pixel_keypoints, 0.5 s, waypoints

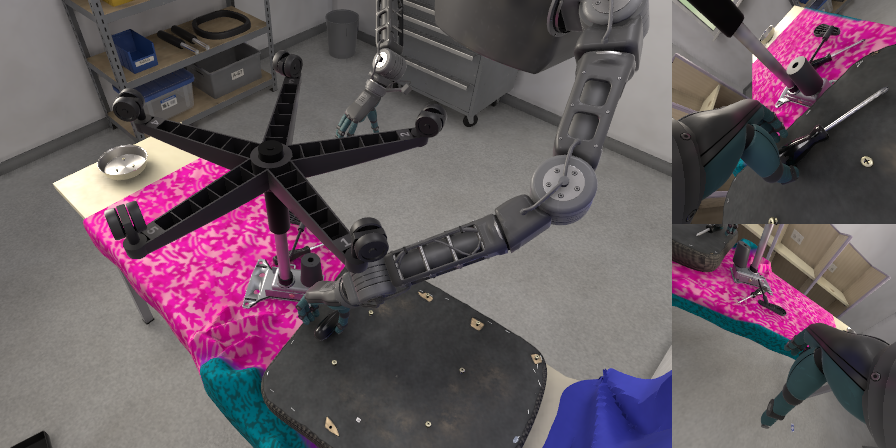R 73 -255 1490, 0 70 71, -81 42 -41, 96, tips 15 -12 123, 21 106 124, 4 106 125, -13 107 122. L -20 208 1085, -6 80 60, 81 39 -44, 50, tips 15 -14 124, 21 -79 125, 4 -79 125, -13 -80 122. Base. Camera 1023, 0 -70 -71

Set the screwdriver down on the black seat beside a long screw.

R525318500t500500500i500500500m500500500r500500500 L504578465510643488480613478t500500500i500499500m500500500r500500500 B500500500
